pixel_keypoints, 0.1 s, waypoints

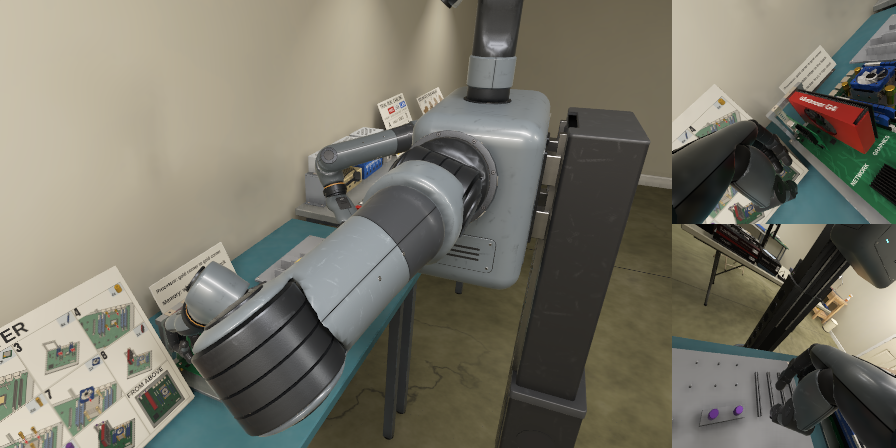R 39 54 1282, -1 90 43, 44 39 -81, 9, tips 17 28 124, 25 64 125, 6 44 75, -13 40 67. L -242 238 838, 0 90 43, 75 28 -60, 20, tips 16 -29 123, 25 -65 125, 6 -65 125, -13 -41 67. Base. Camera 702, 0 -90 -43

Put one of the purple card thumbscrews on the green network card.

R520476526516531527523538523t499499500i500500500m500500500r500500500 L356613500370703502360690498t500500500i500500500m500501500r500500500 B500500500
